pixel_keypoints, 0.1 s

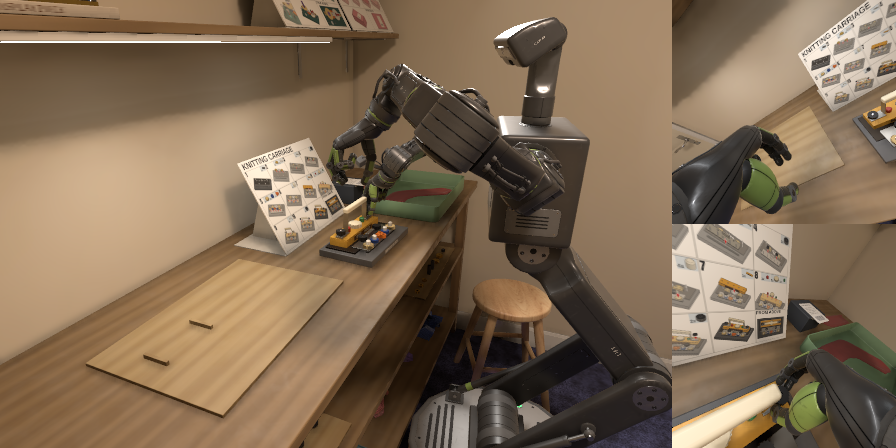R 105 -46 1451, -20 92 33, -18 -36 91, 26, tips 15 26 124, 24 68 125, 6 68 126, -10 42 56, -22 42 51. L 38 -99 980, 2 93 37, 95 9 -29, 31, tips 15 -23 124, 24 -69 125, 6 -70 125, -10 -40 66, -21 -39 60. Base. Camera 574, -1 -93 -37

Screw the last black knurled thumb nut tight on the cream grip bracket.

R540424500533482497530473503t500499500i500501500m500501500r500500502l501499500 L516348500529432499504430501t500500500m500500499r500500500l500500500 B500500500
